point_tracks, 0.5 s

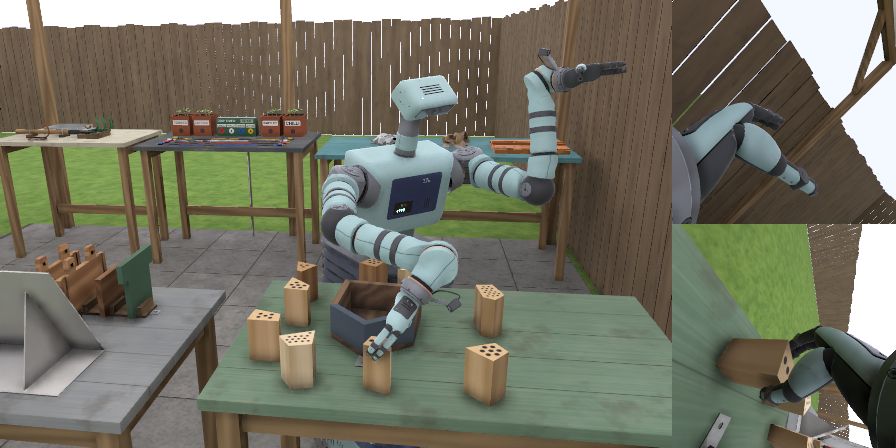R 88 242 1155, -47 74 48, -43 27 -86, 49, tips 12 8 105, 18 70 105, 4 70 105. L 634 -371 1398, -8 19 -98, -99 10 10, 81, tips 13 10 103, 18 -89 104, 3 -89 105. Base. Camera 1491, -2 -95 -30
0: (411.6, 304.5, 1.098)
1: (385.7, 338.0, 1.185)
2: (372.8, 353.9, 1.126)
3: (0.012, 0.008, 0.105)
4: (0.018, 0.070, 0.105)
5: (0.004, 0.070, 0.105)
10: (583.3, 71.2, 1.516)
11: (578.5, 70.5, 1.403)
12: (622.0, 65.1, 1.394)
13: (0.013, 0.010, 0.103)
14: (0.018, -0.089, 0.104)
15: (0.003, -0.089, 0.105)
base: (0.000, 0.000, 0.000)

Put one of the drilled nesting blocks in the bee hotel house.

0: (411.5, 304.5, 1.098)
1: (383.4, 340.7, 1.174)
2: (375.1, 351.0, 1.136)
3: (0.013, 0.015, 0.105)
4: (0.018, 0.061, 0.105)
5: (0.004, 0.061, 0.105)
10: (583.2, 71.2, 1.516)
11: (578.5, 70.5, 1.403)
12: (622.0, 65.2, 1.393)
